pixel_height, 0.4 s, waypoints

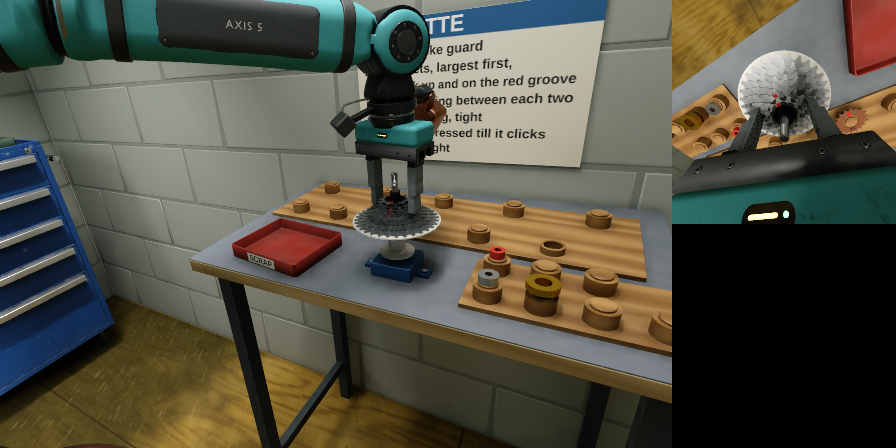R 72 224 569, 0 100 0, -70 0 71, 61. Base. Camera 351, -4 41 91, 100 10 0

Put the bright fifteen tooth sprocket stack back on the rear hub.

R394200126500500500515 B500500500
